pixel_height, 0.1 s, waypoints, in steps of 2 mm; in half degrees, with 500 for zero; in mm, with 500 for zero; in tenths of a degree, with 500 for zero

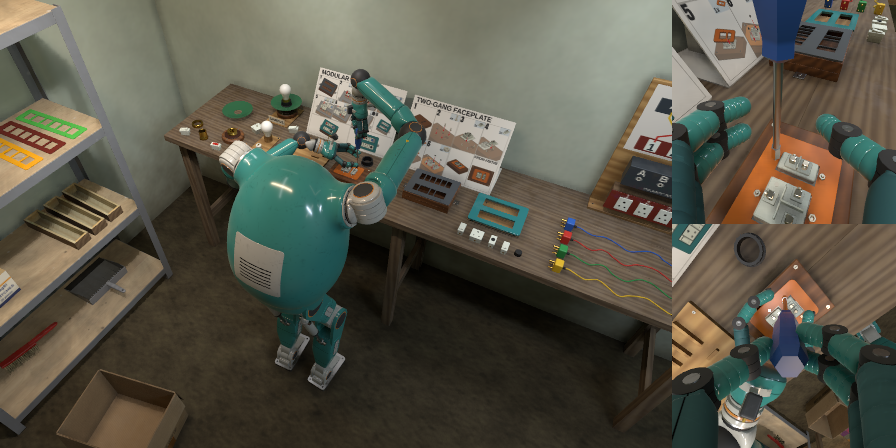R 83 1129 1537, -1 100 0, 37 1 -93, 15, tips 0 -16 146, 12 17 146, -12 15 146. L 77 1257 1531, 94 33 -11, -12 1 -99, 50, tips 0 34 145, 12 -33 147, -12 -33 147. Base. Camera 2171, 0 73 68, 100 0 0

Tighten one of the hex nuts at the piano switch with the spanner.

R357132521499581501486t500512495i500489496m500495499 L354158458500500499501t500499500i500500499m500500500 B500500500
